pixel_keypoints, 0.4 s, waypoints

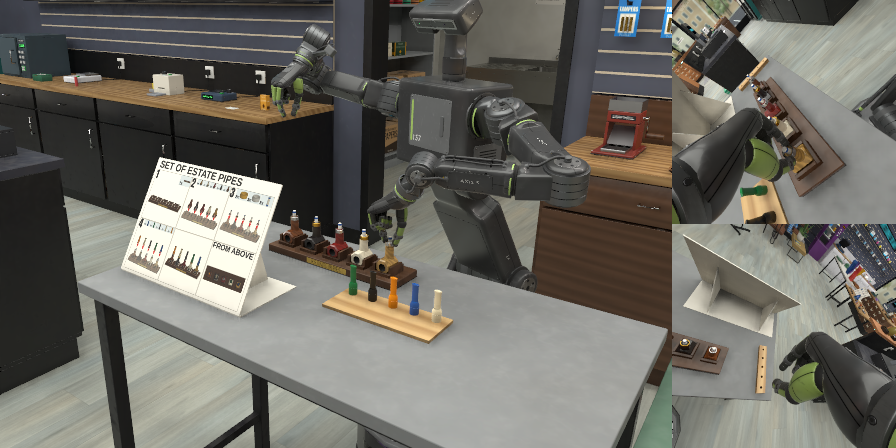R -134 -316 1746, 0 94 34, -83 19 -53, 6, tips 15 32 124, 15 62 125, 7 44 74, -10 40 66, -21 39 59. L 131 37 1501, 1 94 34, 68 24 -69, 8, tips 15 -30 124, 15 -62 125, 7 -45 64, -10 -42 57, -22 -41 52. Base. Camera 642, 1 -94 -34

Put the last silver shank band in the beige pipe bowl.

R451267500455331499449333501t500500500i500500500m500500500r500500500l500500500 L553453501556525503549522500t500501500i500499500m500500500r500500500l500500500 B500500500
